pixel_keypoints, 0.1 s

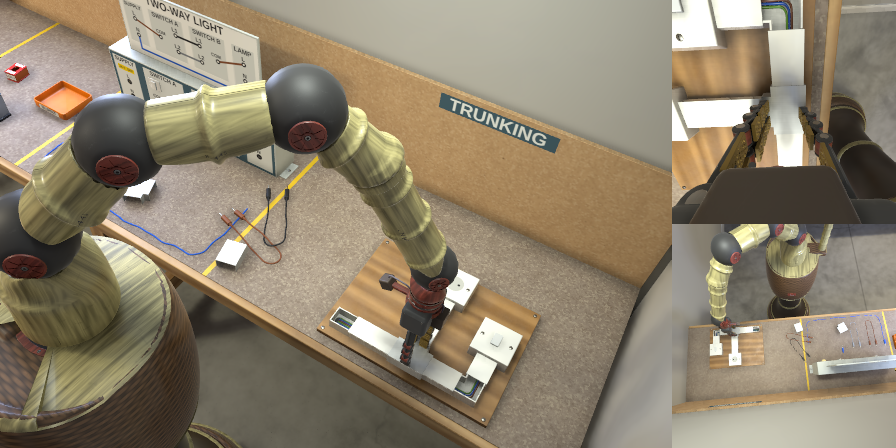R 157 252 1263, -3 65 76, -54 63 -56, 44. Base. Camera 1176, 3 -65 -76

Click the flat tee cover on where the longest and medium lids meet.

R582636502586659508564709495 B500500500
